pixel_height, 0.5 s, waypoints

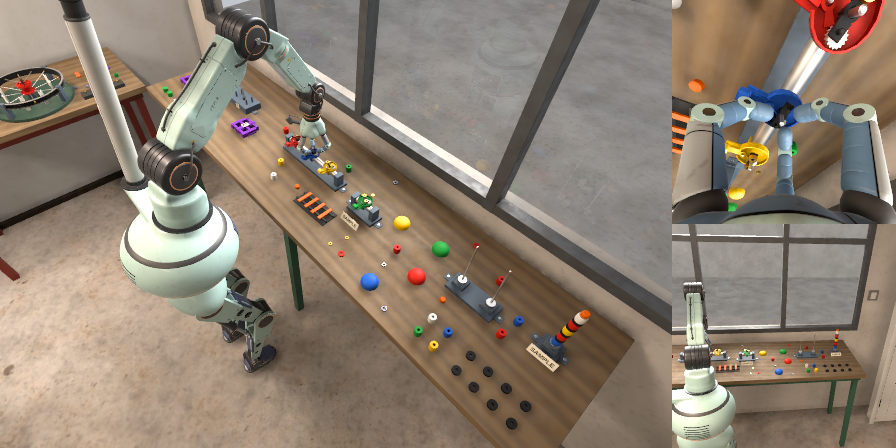R -79 948 1159, 1 100 1, 77 -1 63, 25, tips 0 -22 133, 17 10 132, -16 11 133. Base. Camera 1021, 0 76 64, 100 0 0

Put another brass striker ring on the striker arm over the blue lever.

R312141113500499500501t500501500i500500500m498500500 B500500500
